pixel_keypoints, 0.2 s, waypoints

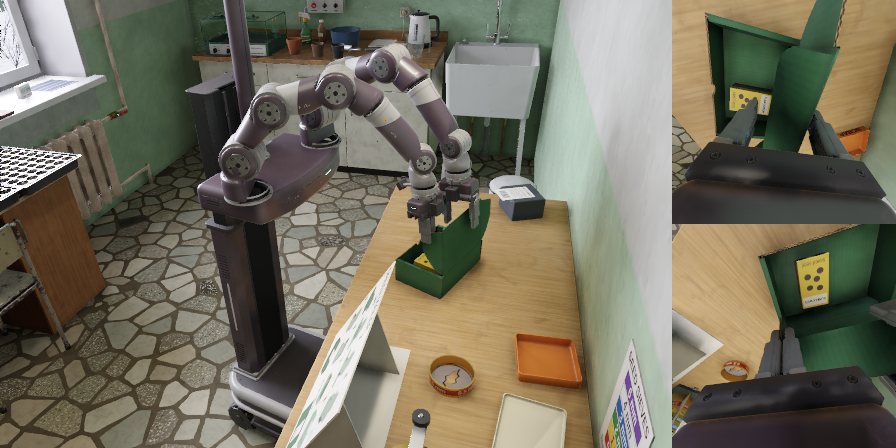R 245 36 1391, 15 89 44, 70 -41 59, 6. L 348 -11 1452, 17 88 44, 77 16 -62, 71. Base. Camera 947, -5 -85 -52

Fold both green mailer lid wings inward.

R587457500588520502592516498 L621431507643495501606486511
